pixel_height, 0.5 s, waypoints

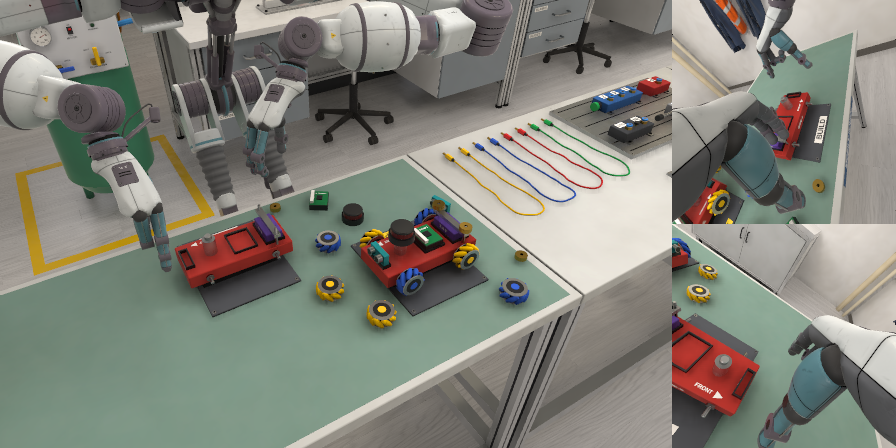R -343 647 731, 0 100 1, 51 1 -86, 85, tips 22 -14 152, 21 129 153, 9 54 93. L -150 624 974, -3 100 -4, 38 5 92, 82, tips 22 -2 153, 33 -103 155, 9 -106 155. Base. Camera 780, -1 64 77, 100 1 0

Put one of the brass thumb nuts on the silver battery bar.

R153239133500500500499t500500500i500500500m500500501 L272186069501494499485t500488500i500506500m500509500
